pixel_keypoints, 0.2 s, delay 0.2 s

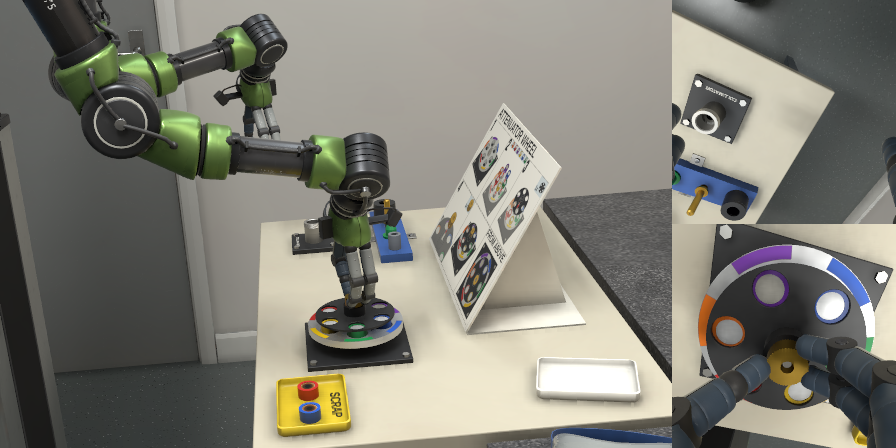R 27 108 1621, 7 94 34, 39 29 -87, 17, tips 0 -17 144, 12 16 146, -12 17 146. L -150 -152 2078, 7 94 34, -40 -29 87, 126, tips 0 75 145, 12 -74 147, -12 -74 147. Base. Camera 743, -7 -94 -34

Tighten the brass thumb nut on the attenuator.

R510493500512597497519605504t500500500m500500501 L419297500 B500500500
